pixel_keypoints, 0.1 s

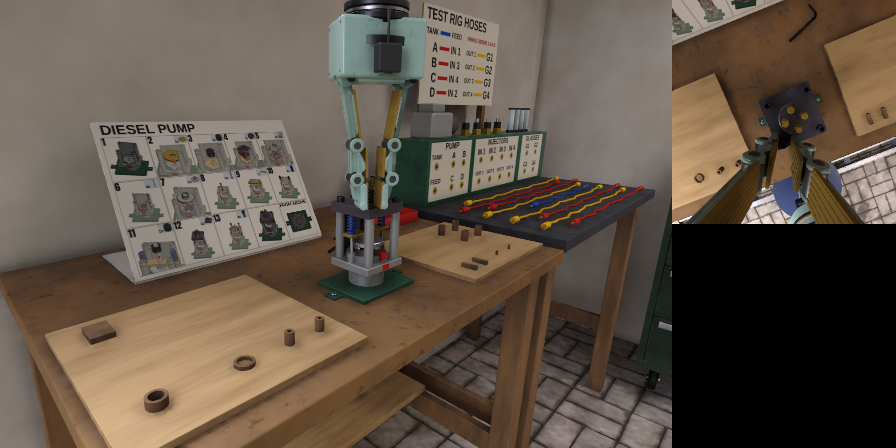R 54 -48 647, -1 96 26, 97 -6 23, 19. Camera 283, 1 -97 -26

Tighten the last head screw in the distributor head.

R535333500525455500542453501
